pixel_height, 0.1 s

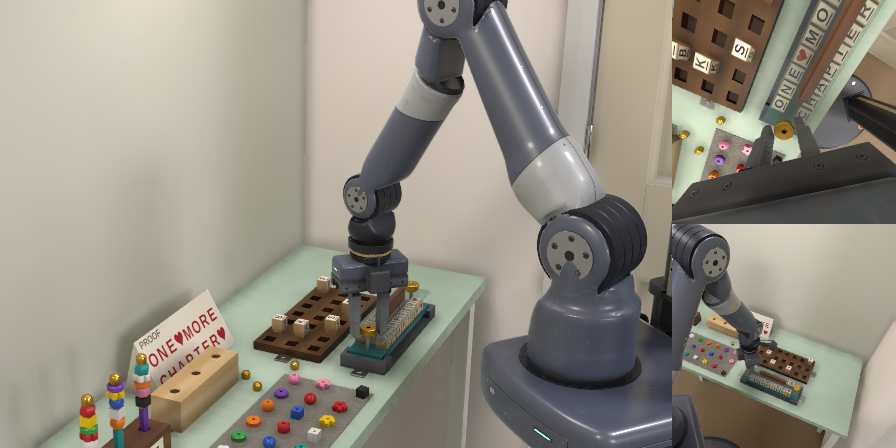R 65 769 1598, 0 100 0, 94 0 33, 32. Base. Camera 836, 1 35 94, 100 -2 0

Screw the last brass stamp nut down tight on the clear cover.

R367326067500468500468 B500500500
